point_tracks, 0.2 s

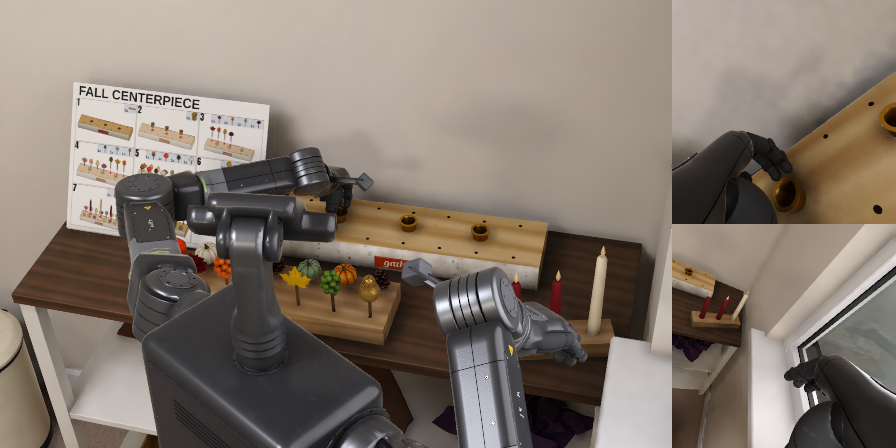R 218 178 1320, 6 77 64, 72 -47 51, 96, tips 15 -12 123, 21 106 124, 4 106 125, -13 107 122, -28 104 102. L 4 -23 2194, 8 72 69, -26 69 -68, 53, tips 15 -10 124, 24 -78 125, 6 -78 125, -10 -40 66, -22 -39 60. Base. Camera 1446, -6 -77 -63
0: (524.9, 299.9, 1.244)
1: (487.8, 401.1, 1.291)
2: (550.2, 347.7, 1.350)
3: (0.015, -0.012, 0.123)
4: (0.021, 0.106, 0.124)
5: (0.004, 0.106, 0.125)
6: (-0.013, 0.107, 0.122)
7: (-0.028, 0.104, 0.102)
10: (332.3, 165.0, 2.111)
11: (332.4, 224.0, 2.169)
12: (342.0, 198.7, 2.218)
13: (0.015, -0.010, 0.124)
14: (0.024, -0.078, 0.125)
15: (0.006, -0.078, 0.125)
16: (-0.010, -0.040, 0.066)
17: (-0.022, -0.039, 0.060)
base: (0.000, 0.000, 0.000)

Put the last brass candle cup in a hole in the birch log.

0: (524.8, 299.2, 1.245)
1: (487.7, 400.5, 1.291)
2: (550.1, 347.2, 1.351)
10: (330.0, 160.6, 2.097)
11: (329.9, 219.8, 2.156)
12: (339.4, 194.7, 2.205)
13: (0.014, -0.011, 0.124)
17: (-0.021, -0.039, 0.060)
